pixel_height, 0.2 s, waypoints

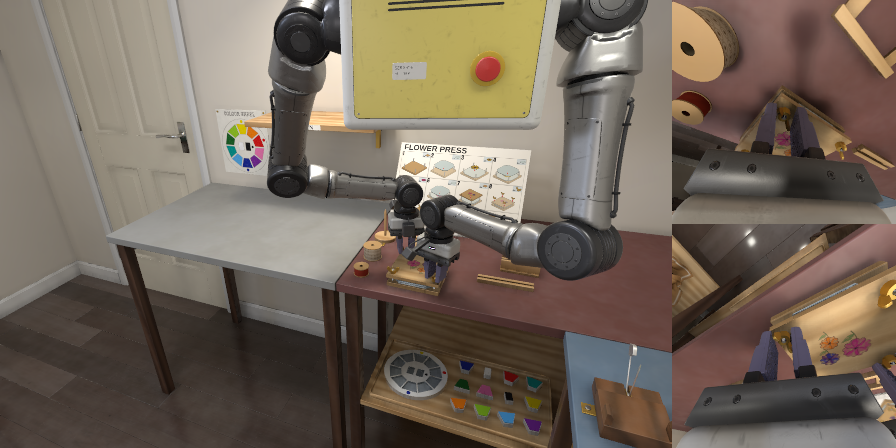R 230 573 889, -1 100 0, -72 -1 70, 20. L 175 573 1036, 0 100 0, 100 0 2, 21. Base. Camera 633, -2 43 90, 100 5 0

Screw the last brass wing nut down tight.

R435273060500563500499 L405246060500563500499 B500499500
